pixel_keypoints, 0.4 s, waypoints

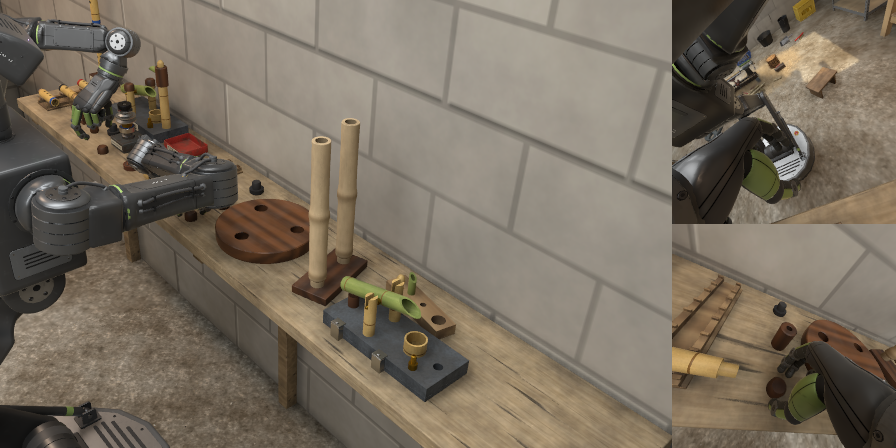R -367 -36 1806, -11 75 65, 91 -18 37, 40, tips 15 19 125, 24 74 125, 6 74 125, -10 40 66, -21 39 60. L -583 -233 1739, -3 75 66, 69 -46 56, 51, tips 15 -14 124, 23 -79 126, 6 -79 126, -9 -40 66, -21 -39 59. Base. Camera 971, 4 -85 -53

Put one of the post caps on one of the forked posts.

R354427504346486505363480502t500508500i500492500m501492500r500500500l500500499 L251291500274346501247365499t500500500i500499500m500500500r500500500l500500499 B500500500
